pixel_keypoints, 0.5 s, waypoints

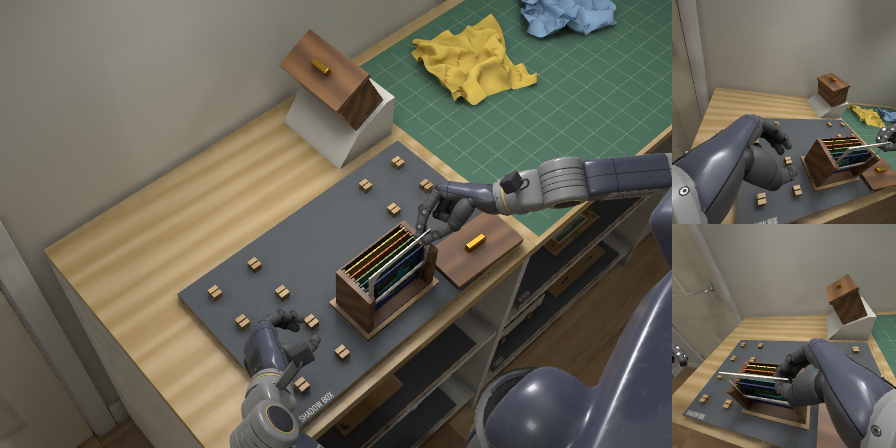R 148 19 1302, -59 76 29, -62 -65 45, 0, tips 15 41 124, 24 52 125, 5 53 125, -10 38 59, -21 40 52. L -49 165 1199, 55 -10 83, 70 60 -39, 23, tips 15 -28 125, 24 -66 125, 6 -66 125, -9 -40 66, -21 -39 59. Base. Camera 2047, 1 -59 -81

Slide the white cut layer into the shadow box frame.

R637438514593525510586514510t502520492i497490496m500491495r499501500l500500500 L417687500478676499456645501t500500500i501500500m500500500r500500500l500500500 B500500500
